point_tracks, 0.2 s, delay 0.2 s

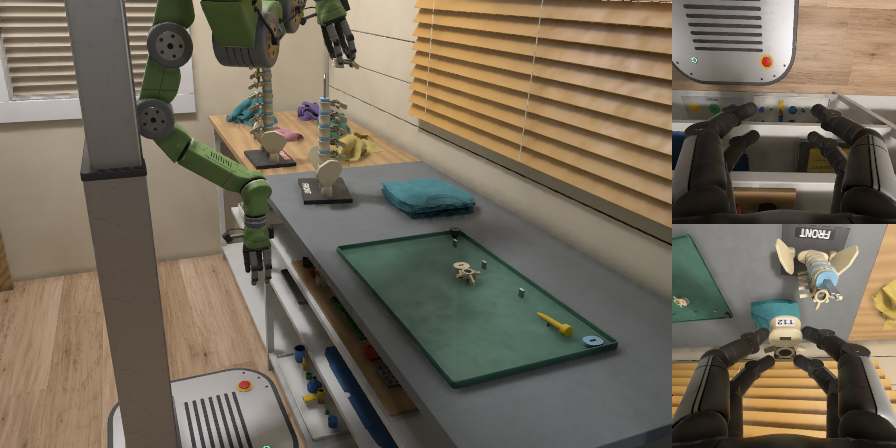R 21 -442 1489, 32 87 37, -23 -30 92, 34, tips 18 -23 147, 18 27 148, -18 19 146, -18 -19 146. L -220 138 1581, -2 92 39, -35 -37 86, 59, tips 18 38 146, 18 -38 147, -18 -38 146, -18 38 147. Base. Camera 1320, 2 -92 -39
0: (328.2, 9.3, 1.445)
1: (345.5, 55.6, 1.464)
2: (340.5, 55.1, 1.514)
3: (0.018, -0.023, 0.147)
4: (0.018, 0.027, 0.148)
5: (-0.018, 0.019, 0.146)
6: (-0.018, -0.019, 0.146)
10: (254.8, 233.2, 1.535)
11: (253.2, 266.3, 1.615)
12: (259.7, 278.8, 1.547)
13: (0.018, 0.038, 0.146)
14: (0.018, -0.038, 0.147)
15: (-0.018, -0.038, 0.146)
16: (-0.018, 0.038, 0.147)
base: (0.000, 0.000, 0.000)

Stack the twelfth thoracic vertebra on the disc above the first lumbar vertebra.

0: (316.7, 5.1, 1.477)
1: (333.9, 50.2, 1.508)
2: (331.5, 49.1, 1.543)
3: (0.018, -0.015, 0.145)
4: (0.018, 0.014, 0.144)
5: (-0.018, 0.014, 0.144)
6: (-0.018, -0.014, 0.144)
10: (254.9, 233.2, 1.535)
11: (253.2, 266.3, 1.615)
12: (259.8, 278.9, 1.547)
15: (-0.018, -0.038, 0.147)
